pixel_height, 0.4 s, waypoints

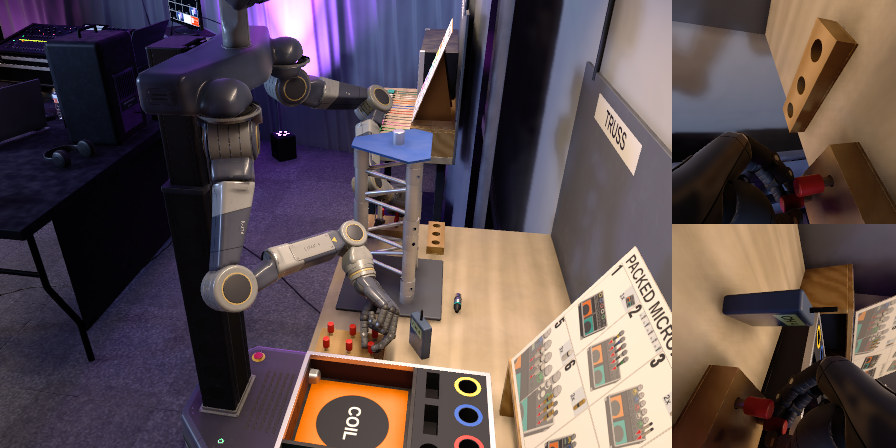R 65 798 890, -29 73 -62, 90 0 -43, 10, tips 16 32 125, 24 59 126, 6 56 126, -10 40 66, -22 39 59. L 180 799 1483, -5 73 68, -100 1 -8, 12, tips 15 -31 124, 24 -58 126, 6 -57 126, -10 -40 66, -21 -40 59. Base. Camera 861, -1 49 87, 100 2 0

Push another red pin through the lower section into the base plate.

R371340071500500500490t501515495i499494498m500497497r500500497l501501497 L398204088498500501488t501490497i499503499m500506498r500500497l500500498 B500500500
